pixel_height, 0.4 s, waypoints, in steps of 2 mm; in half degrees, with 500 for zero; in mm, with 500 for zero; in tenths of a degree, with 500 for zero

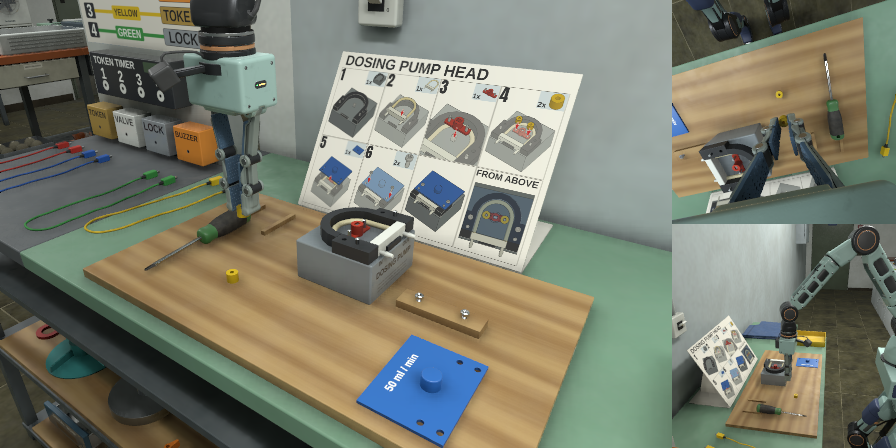R -125 262 594, 0 100 1, -82 0 57, 15. Base. Camera 1191, 0 45 89, 100 0 0

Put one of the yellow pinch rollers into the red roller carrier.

R302189472500500500495 B500500500
